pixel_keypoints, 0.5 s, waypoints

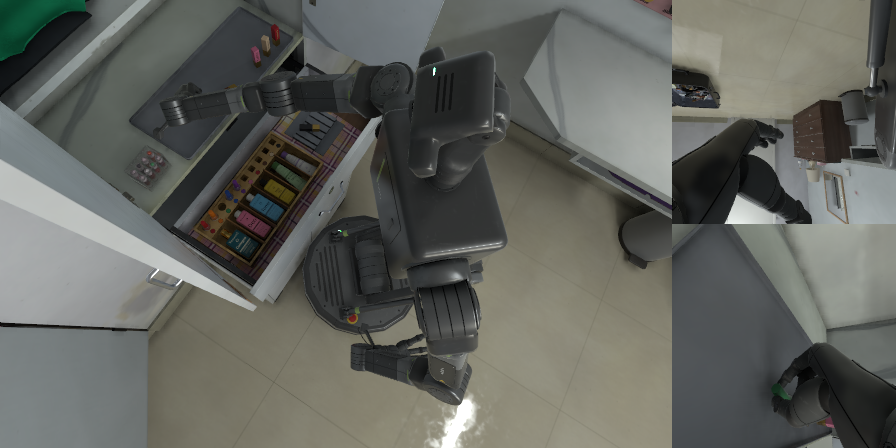R -444 -385 1208, 34 -2 94, -59 -78 19, 2, tips 15 34 124, 17 59 125, 7 44 65, -10 41 58, -21 41 52. L 292 379 1162, 90 -41 -16, -40 -62 -67, 96, tips 15 12 123, 21 -106 124, 4 -106 125, -13 -107 122, -28 -104 102. Base. Camera 1815, 7 -29 -95

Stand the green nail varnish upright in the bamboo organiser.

R338289468362318475361314473t503515495i502485494m500501498r499503498l500501498 L556696499586665499594687499 B500500500
